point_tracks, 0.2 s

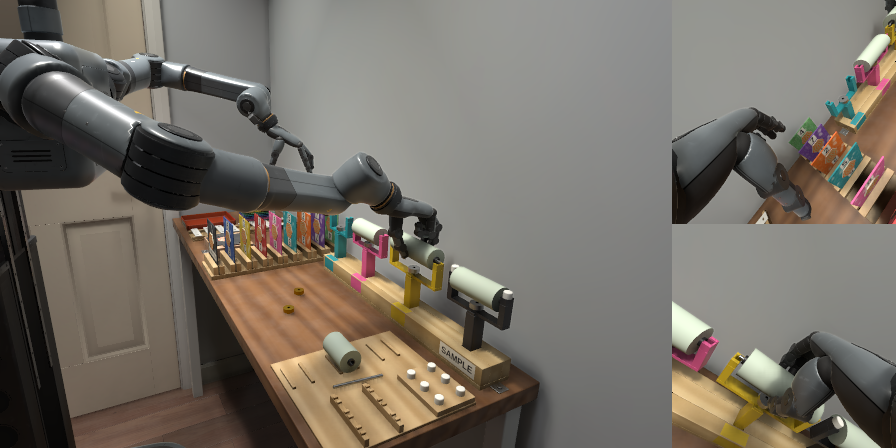R 167 46 904, 21 89 40, 87 -36 34, 38, tips 17 18 124, 26 72 125, 6 72 124, -13 42 57. L -138 -161 1294, -2 96 29, -99 3 -16, 96, tips 17 13 122, 29 -106 123, 6 -107 125, -18 -107 121. Base. Camera 476, 2 -96 -29
0: (406.7, 192.3, 0.856)
1: (403.6, 250.4, 0.894)
2: (426.0, 240.1, 0.914)
3: (0.017, 0.018, 0.124)
4: (0.026, 0.072, 0.125)
5: (0.006, 0.072, 0.124)
6: (-0.013, 0.042, 0.057)
10: (288.3, 128.3, 1.260)
11: (269.3, 169.5, 1.285)
12: (308.2, 169.0, 1.304)
13: (0.017, 0.013, 0.122)
14: (0.029, -0.106, 0.123)
15: (0.006, -0.107, 0.125)
16: (-0.018, -0.107, 0.121)
base: (0.000, 0.000, 0.000)

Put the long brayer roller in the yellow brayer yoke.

0: (406.2, 194.4, 0.857)
1: (406.2, 251.0, 0.897)
2: (422.7, 243.3, 0.912)
3: (0.019, 0.038, 0.119)
4: (0.025, 0.062, 0.123)
5: (0.006, 0.062, 0.121)
6: (-0.013, 0.041, 0.057)
10: (288.0, 128.2, 1.259)
11: (269.1, 169.4, 1.285)
12: (308.0, 168.9, 1.304)
